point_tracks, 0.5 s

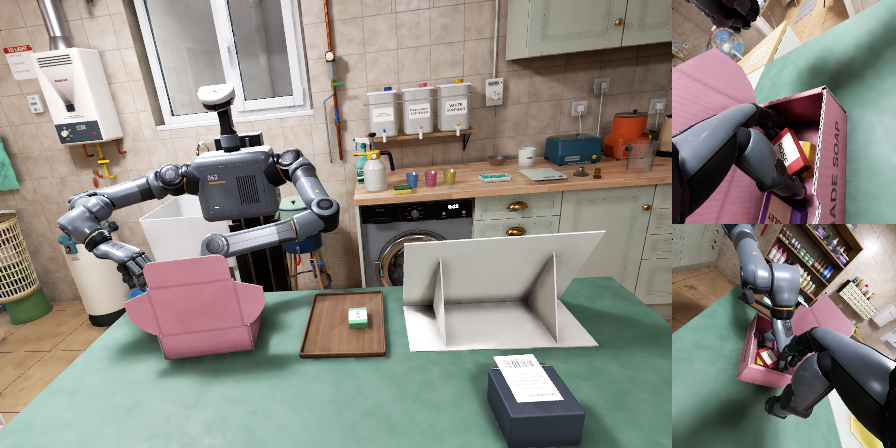R -524 157 1010, 26 92 28, 92 -14 -37, 60, tips 17 8 123, 27 85 125, 6 85 125, -16 85 121. L -369 278 1007, 22 95 23, 70 -32 64, 83, tips 16 3 124, 28 -96 125, 6 -96 125, -13 -41 67. Base. Camera 614, -10 -93 -35
0: (122.0, 240.8, 0.976)
1: (130.0, 282.6, 1.025)
2: (151.5, 280.1, 0.995)
3: (0.017, 0.008, 0.123)
4: (0.027, 0.085, 0.125)
5: (0.006, 0.085, 0.125)
6: (-0.016, 0.085, 0.121)
10: (183.8, 286.0, 0.979)
11: (215.3, 317.2, 1.040)
12: (179.5, 336.3, 0.974)
13: (0.016, 0.003, 0.124)
14: (0.028, -0.096, 0.125)
15: (0.006, -0.096, 0.125)
16: (-0.013, -0.041, 0.067)
base: (0.000, 0.000, 0.000)

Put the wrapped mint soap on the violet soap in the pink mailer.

0: (122.1, 240.7, 0.976)
1: (130.1, 282.5, 1.025)
2: (151.6, 280.0, 0.995)
4: (0.027, 0.084, 0.125)
5: (0.006, 0.086, 0.125)
10: (191.9, 256.7, 0.955)
11: (223.3, 290.1, 1.018)
12: (188.2, 308.3, 0.949)
15: (0.006, -0.097, 0.125)
